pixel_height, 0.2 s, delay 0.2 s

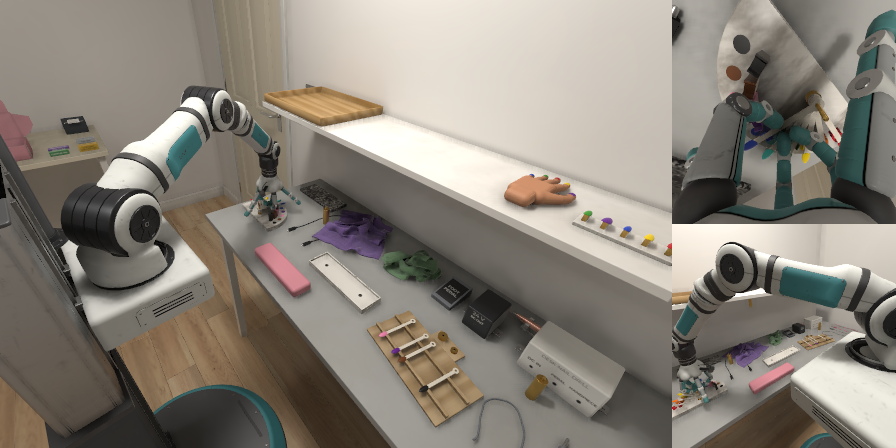R -245 704 1134, -5 100 2, -50 -5 86, 14, tips 0 -15 133, 110 -36 132, 9 12 133, -9 12 133, -112 -36 130. Base. Camera 745, 2 57 82, 100 -4 0

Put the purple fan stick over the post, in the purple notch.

R270201065501502501501t500500500i503499497m500500500r500500500l500500500 B500500500
